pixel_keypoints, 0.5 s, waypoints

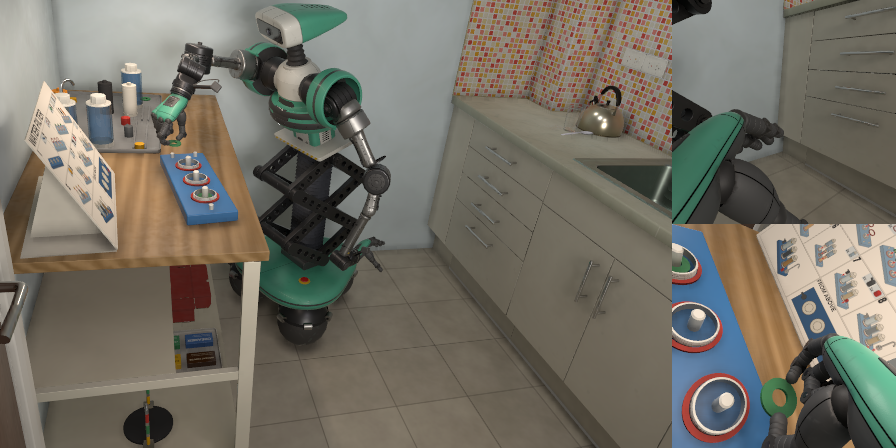R -469 -229 1594, -12 88 46, -42 38 -82, 19, tips 17 23 106, 17 70 108, 6 45 64, -10 42 58, -21 41 52. L 174 125 2165, 72 44 54, -9 83 -55, 96, tips 15 12 123, 21 -106 124, 4 -106 125, -13 -107 122, -28 -104 102. Base. Camera 1532, 12 -88 -47

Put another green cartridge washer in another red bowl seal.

R336319500340378496334381503t500503499i501496499m500500501r500500500l501499501 L522527500543566500544527500 B495575501
